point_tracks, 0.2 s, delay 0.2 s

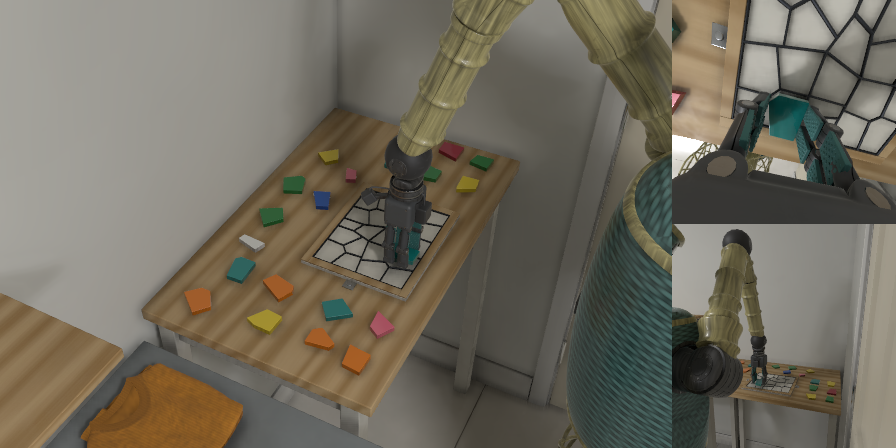R 133 49 1643, 0 75 66, 47 -59 66, 46. Base. Camera 1173, -1 -75 -66
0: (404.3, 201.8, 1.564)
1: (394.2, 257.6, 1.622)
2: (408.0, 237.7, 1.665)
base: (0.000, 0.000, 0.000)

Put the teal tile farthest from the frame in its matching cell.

0: (404.3, 207.3, 1.575)
1: (394.6, 262.4, 1.633)
2: (407.7, 242.8, 1.676)
